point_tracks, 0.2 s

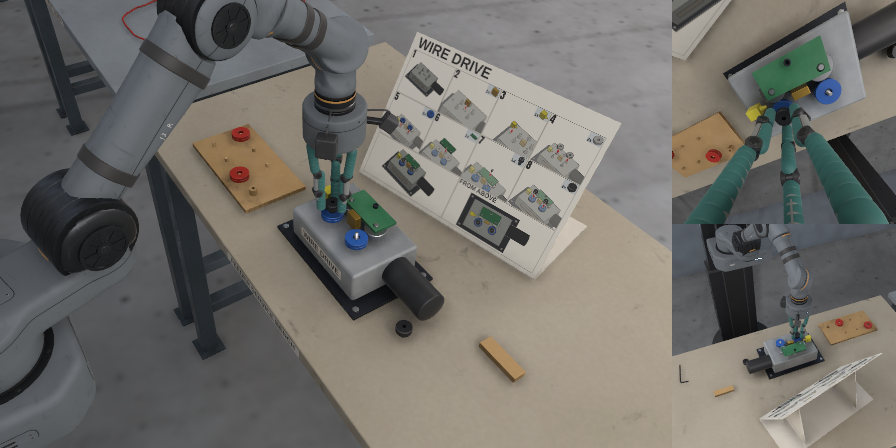R -6 -42 1134, -2 71 70, 75 47 -46, 26. Base. Camera 877, 2 -71 -70
0: (332.9, 143.8, 1.050)
1: (321.8, 192.9, 1.145)
2: (341.6, 204.9, 1.124)
base: (0.000, 0.000, 0.000)

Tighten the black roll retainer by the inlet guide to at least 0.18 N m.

0: (332.9, 143.3, 1.049)
1: (323.9, 193.4, 1.142)
2: (339.5, 203.5, 1.125)
